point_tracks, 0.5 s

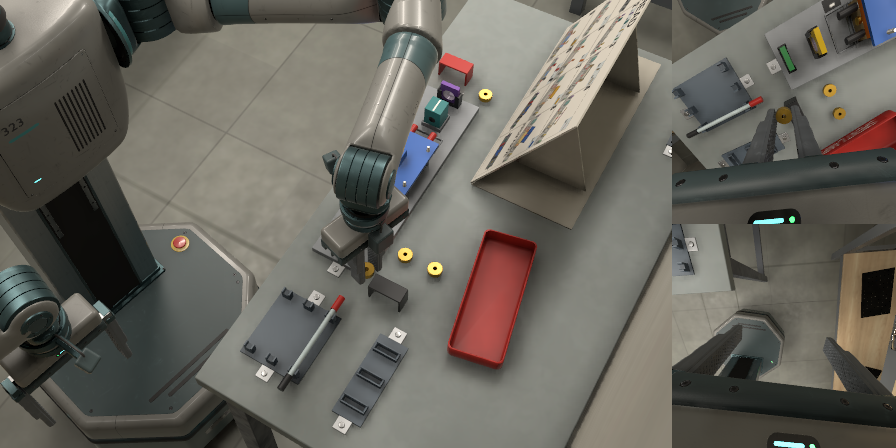R -357 226 1258, 5 51 86, -69 63 -34, 128. L 48 70 1387, 4 51 86, 77 -57 30, 24. Base. Camera 2198, -5 -51 -86
0: (57.5, 348.1, 1.155)
1: (124.5, 345.8, 1.283)
2: (42.5, 418.1, 1.233)
10: (364.5, 229.2, 1.284)
11: (376.0, 259.4, 1.393)
12: (355.0, 275.7, 1.380)
base: (0.000, 0.000, 0.000)

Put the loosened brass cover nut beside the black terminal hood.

0: (57.4, 348.3, 1.155)
1: (124.4, 345.8, 1.283)
2: (42.4, 418.1, 1.233)
10: (364.5, 272.8, 1.325)
11: (375.2, 311.3, 1.423)
12: (357.1, 303.4, 1.432)
